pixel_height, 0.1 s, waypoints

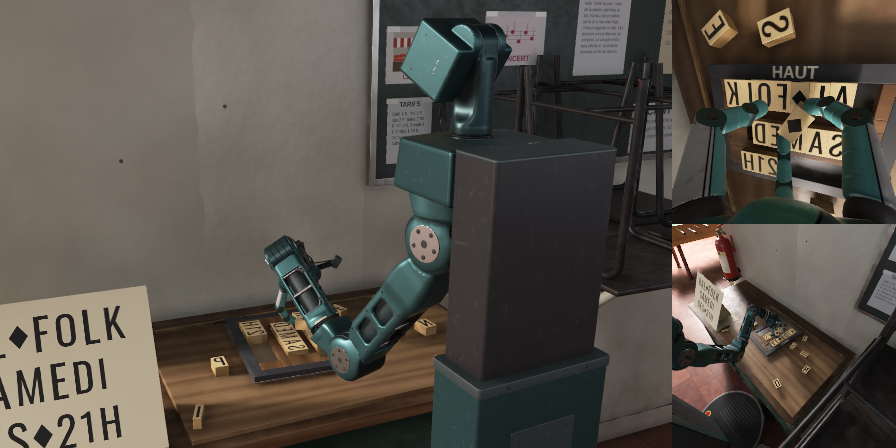R -62 676 1576, 14 94 32, -17 34 -92, 51, tips 0 -31 152, 30 17 152, -31 18 152. Base. Camera 765, 0 28 96, 100 -1 0

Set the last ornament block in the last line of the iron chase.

R264316089501448496485t500501500i495498499m505498499 B500500500
